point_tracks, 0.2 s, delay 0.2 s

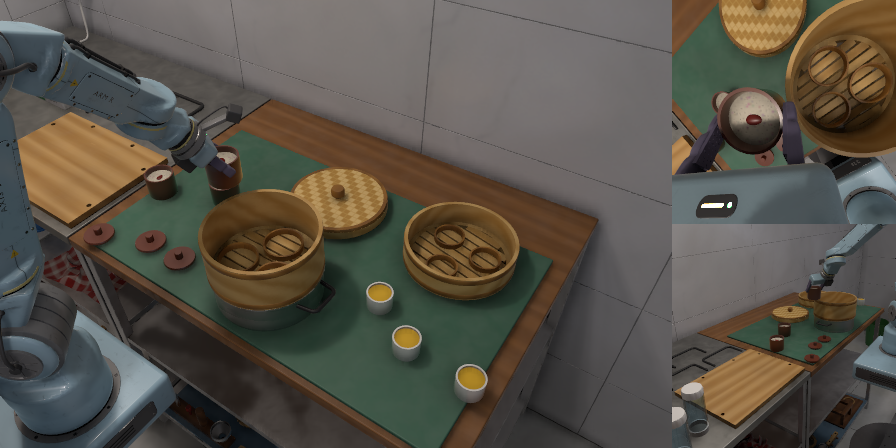R -197 -99 1049, 53 42 74, 45 60 -66, 65. Camera 865, -3 -73 -68
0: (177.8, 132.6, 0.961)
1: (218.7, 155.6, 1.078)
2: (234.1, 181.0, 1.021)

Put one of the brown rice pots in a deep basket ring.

0: (216.0, 142.9, 0.909)
1: (256.6, 167.9, 1.021)
2: (271.6, 192.2, 0.971)
